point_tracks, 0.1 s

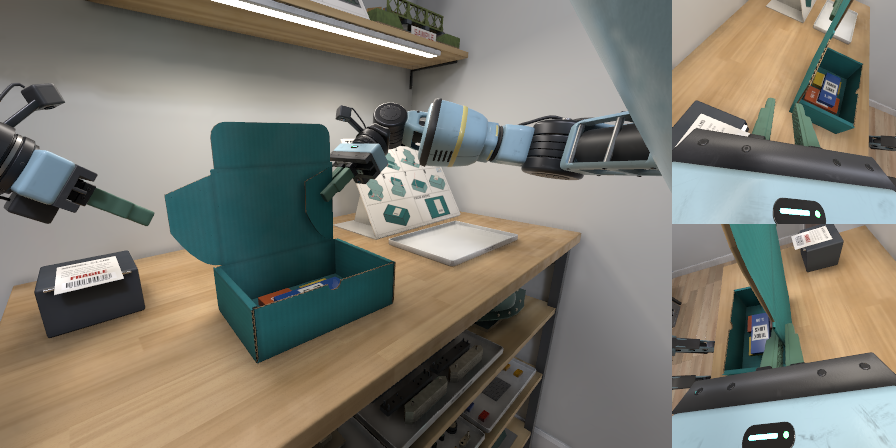R -20 -57 574, -63 70 -34, -64 -20 75, 6. L -268 -14 416, 51 37 78, 79 16 -59, 26. Base. Camera 1086, -1 -96 -26
0: (362.9, 151.9, 0.616)
1: (328.6, 193.1, 0.565)
2: (320.1, 191.3, 0.584)
10: (18.7, 167.0, 0.323)
11: (142.3, 215.4, 0.403)
12: (128.4, 210.6, 0.430)
base: (0.000, 0.000, 0.000)

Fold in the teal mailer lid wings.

0: (362.9, 151.8, 0.616)
1: (327.7, 192.8, 0.567)
2: (321.0, 191.5, 0.582)
10: (33.3, 167.1, 0.335)
11: (148.7, 212.7, 0.423)
12: (129.8, 208.8, 0.447)
